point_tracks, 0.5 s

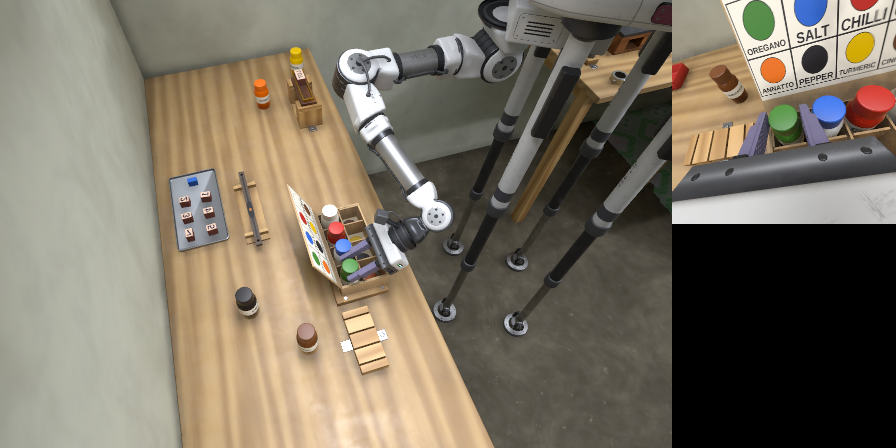R 31 96 991, -81 51 30, -29 -78 55, 43. Base. Camera 1755, 0 -57 -82
0: (394.8, 239.5, 0.956)
1: (353.4, 278.1, 0.974)
2: (344.8, 254.6, 1.009)
base: (0.000, 0.000, 0.000)

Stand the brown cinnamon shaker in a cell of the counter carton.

0: (401.1, 230.4, 0.922)
1: (359.6, 274.3, 0.936)
2: (347.8, 242.8, 0.980)
